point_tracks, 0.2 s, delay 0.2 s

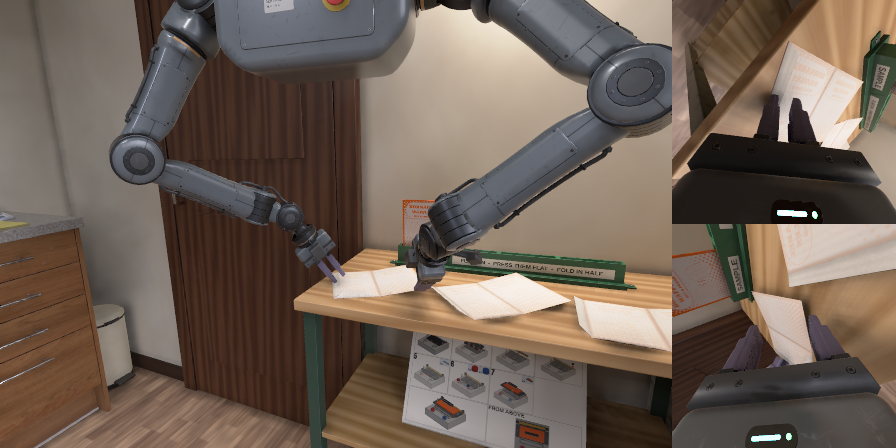R 194 112 888, -1 42 91, 5 91 -42, 66. L 1 136 1019, 58 75 31, 77 -63 7, 18. Base. Camera 1164, -3 -98 -21
0: (429.6, 252.8, 0.780)
1: (414.8, 253.6, 0.906)
2: (420.1, 288.6, 0.870)
10: (308.6, 240.6, 0.982)
11: (340.9, 268.9, 1.020)
12: (330.1, 277.8, 1.018)
base: (0.000, 0.000, 0.000)

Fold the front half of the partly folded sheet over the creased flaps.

0: (435.0, 259.1, 0.787)
1: (419.6, 259.0, 0.914)
2: (425.1, 293.9, 0.878)
10: (308.9, 243.2, 0.983)
11: (341.1, 271.5, 1.021)
12: (330.1, 280.6, 1.018)
